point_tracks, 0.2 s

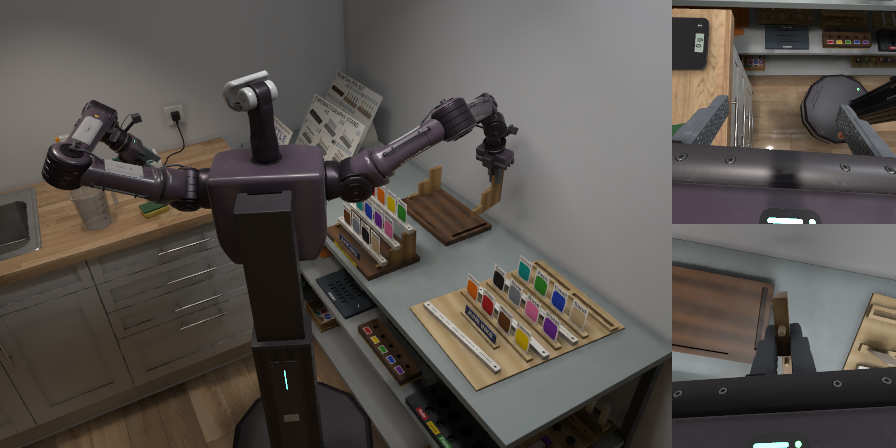R 520 -146 1796, 20 72 66, 67 39 -63, 12. L -559 -182 1731, 63 48 62, 38 51 -77, 110. Base. Camera 1162, -5 -82 -57
0: (493.6, 148.4, 1.717)
1: (490.0, 176.6, 1.806)
2: (498.3, 179.8, 1.786)
10: (124.4, 143.7, 1.657)
11: (160.0, 174.4, 1.680)
12: (154.8, 156.7, 1.781)
base: (0.000, 0.000, 0.000)

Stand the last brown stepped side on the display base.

0: (482.4, 150.0, 1.760)
1: (482.2, 178.3, 1.844)
2: (486.4, 180.8, 1.829)
10: (124.4, 143.7, 1.657)
11: (160.0, 174.4, 1.681)
12: (154.8, 156.6, 1.782)
